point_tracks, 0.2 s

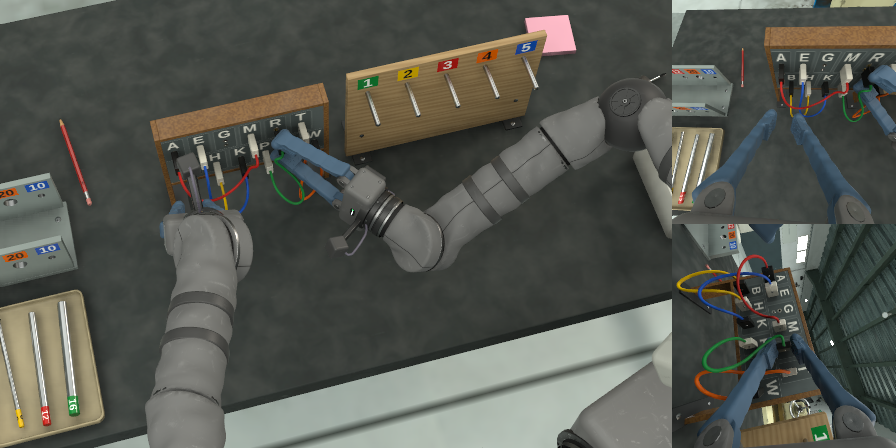R -76 -111 1639, -82 -55 17, 9 -42 -90, 21. L -200 -15 1575, -21 -19 96, 98 -8 20, 24. Camera 1585, 0 -46 -89
0: (349.8, 191.7, 1.618)
1: (282.0, 153.5, 1.657)
2: (283.5, 140.0, 1.621)
10: (201.3, 228.4, 1.460)
11: (208.7, 211.1, 1.579)
12: (177.4, 213.5, 1.570)

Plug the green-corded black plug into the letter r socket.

0: (348.3, 186.5, 1.622)
1: (281.0, 145.1, 1.652)
2: (281.8, 138.3, 1.634)
10: (201.1, 228.2, 1.460)
11: (208.5, 210.9, 1.580)
12: (177.3, 213.3, 1.571)
